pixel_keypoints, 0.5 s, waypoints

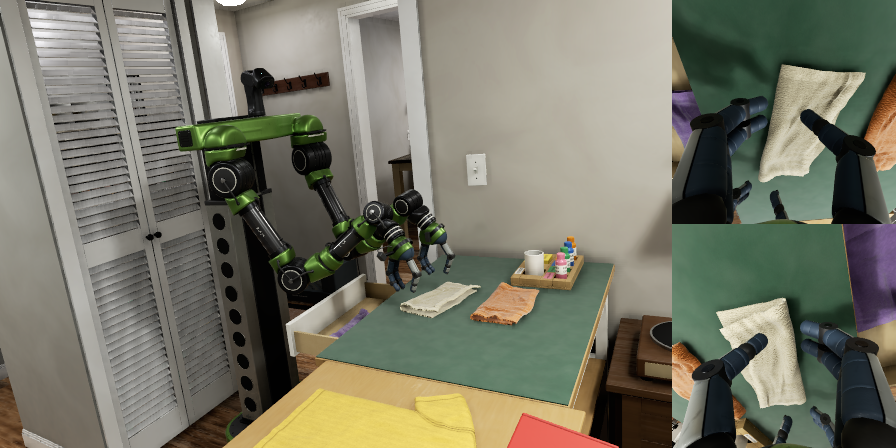R 211 188 1566, 17 97 17, -62 -3 78, 36, tips 0 -27 145, 12 26 146, -12 26 146. L 330 146 1680, 18 97 18, 80 -4 -60, 36, tips 0 27 146, 12 -26 147, -12 -26 146. Base. Camera 1437, -12 -97 -22

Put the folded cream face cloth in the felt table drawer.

R567557506580616504565611508t500500500i500500500m500500500 L598533507612587505594585509t500500500i500499500m500500500 B500500500
